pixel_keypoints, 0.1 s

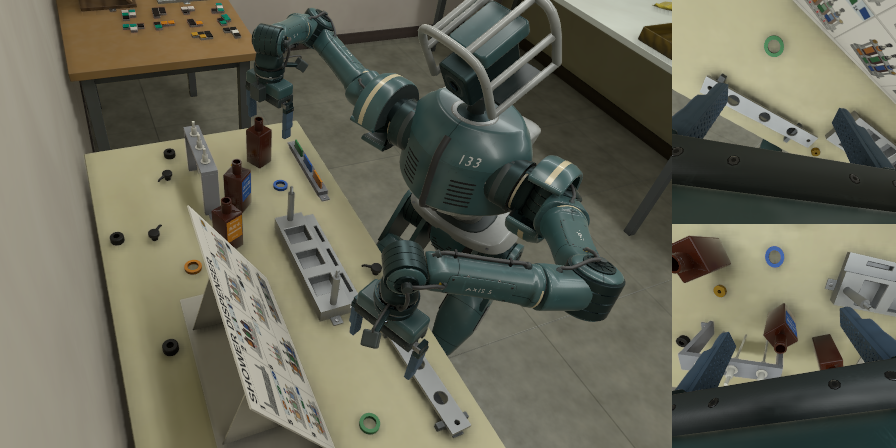R -161 -247 1326, -9 72 69, 73 52 -44, 110. L 79 210 928, -9 72 69, -73 -52 44, 110. Base. Camera 995, 9 -72 -69

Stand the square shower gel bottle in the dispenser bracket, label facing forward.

R432282501414331502449367500 L557619500
